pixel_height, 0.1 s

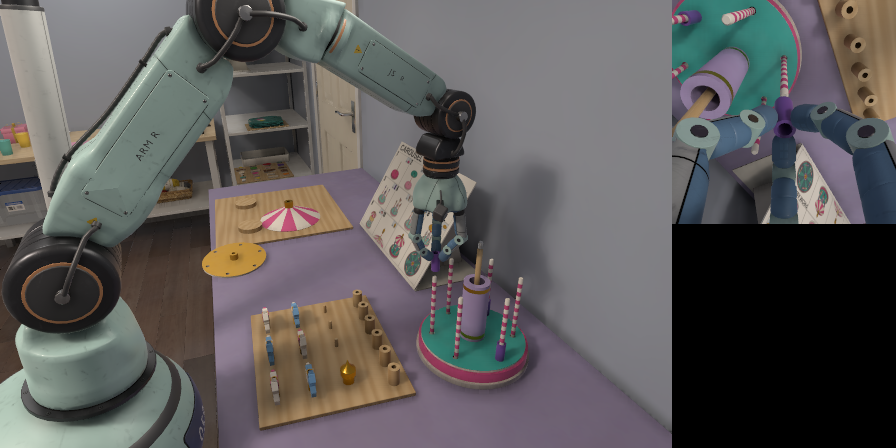R 163 389 697, 0 100 0, -75 0 66, 13, tips 0 -14 147, 13 7 147, -12 7 147. Base. Camera 616, -2 42 91, 100 5 0

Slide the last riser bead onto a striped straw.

R436253222501500501487t500502499i497499500m503498500 B500500500
